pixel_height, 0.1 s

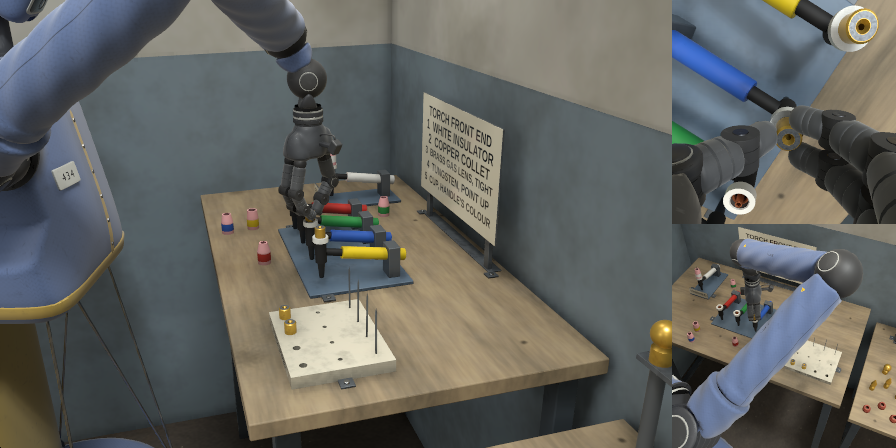R -62 473 1271, -1 100 0, -74 -1 -67, 7, tips 0 -16 177, 15 13 177, -15 15 178. Base. Camera 611, -1 37 93, 100 2 0

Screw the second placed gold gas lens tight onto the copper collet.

R310206138500549500493t500515493i500491496m500490496 B500500500
